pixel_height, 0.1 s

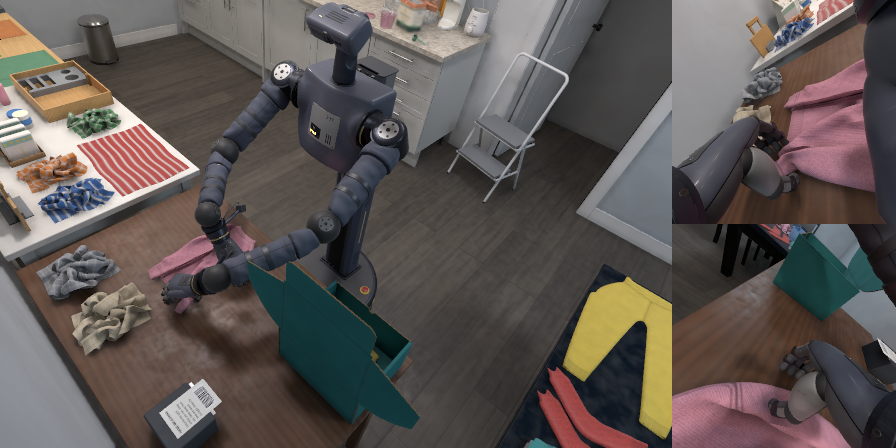R -192 1039 778, 2 100 3, 72 1 -70, 46, tips 15 16 124, 21 77 125, 4 77 125, -13 78 121, -28 80 109. L -333 1038 679, -12 99 8, 96 14 -25, 43, tips 15 -18 124, 21 -76 125, 4 -76 125, -13 -77 122, -28 -78 110. Base. Camera 1057, 8 71 70, 99 -11 0

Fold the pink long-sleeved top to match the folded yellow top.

R239272017500500500495t500505500i500496500m500496500r500496500l500495500 L185295019500500500495t500495500i500503500m500504500r500504500l500503500
